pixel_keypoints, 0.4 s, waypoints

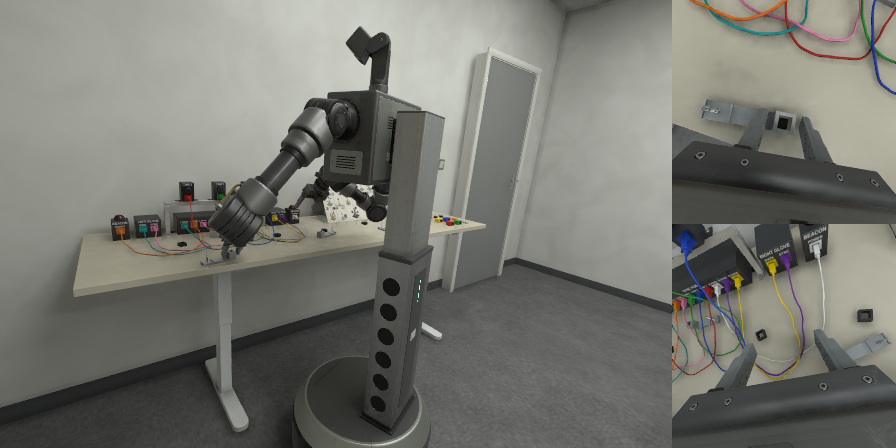R -141 -84 1484, -54 61 58, 77 8 64, 81. L -388 105 1177, -44 70 57, 71 -12 69, 45. Base. Camera 429, 6 -97 -23

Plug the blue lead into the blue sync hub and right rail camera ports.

R482446500 L403508500398539488392541512 B500500500
